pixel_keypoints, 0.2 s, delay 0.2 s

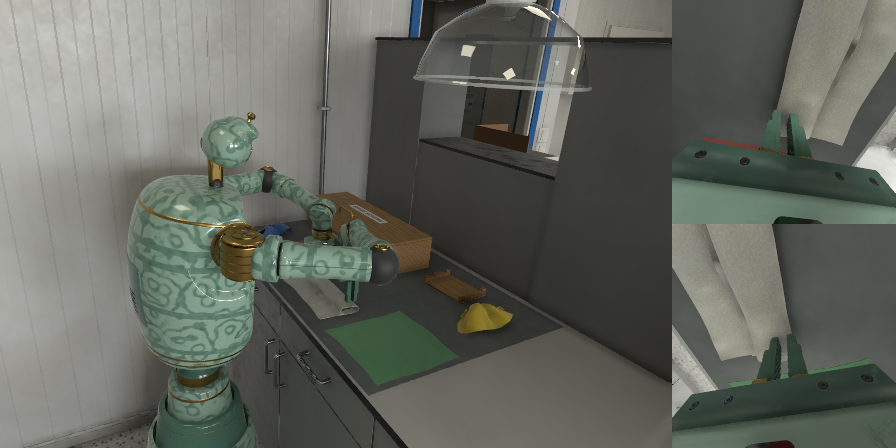R 45 226 1444, -5 94 34, 87 -12 47, 10. L -54 157 1619, -5 94 34, -87 13 -48, 10. Base. Camera 1644, 5 -94 -34

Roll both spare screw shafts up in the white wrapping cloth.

R514556499 L484519499 B500500500
